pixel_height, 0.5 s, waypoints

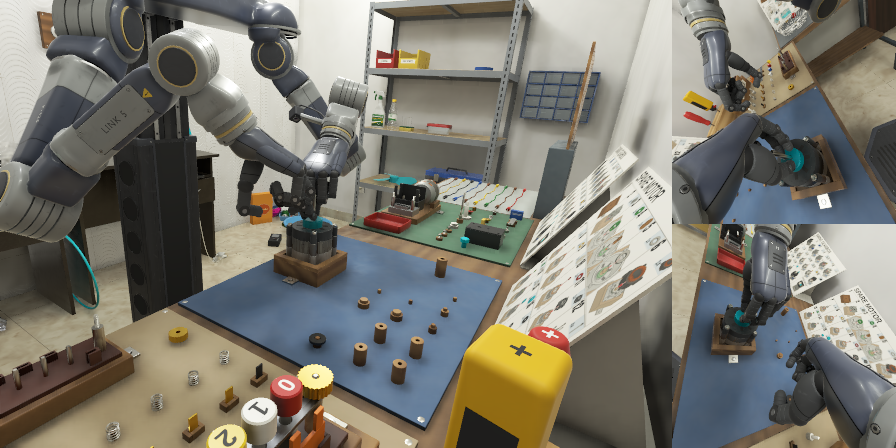R -79 179 547, 0 100 0, 92 0 38, 23, tips 16 21 106, 17 74 108, 6 44 74, -10 40 66, -21 39 60. L -31 208 696, 1 100 0, 38 0 92, 12, tips 15 -33 125, 24 -61 125, 6 -61 125, -10 -41 66, -22 -39 60. Base. Camera 332, 2 32 95, 100 -6 0

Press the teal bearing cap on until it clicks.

R275217154500500500501t500500500i500501499m500500500r500500500l500500499 L312207130500500500536t500519500i500483500m500483500r500500500l500499500 B500500500
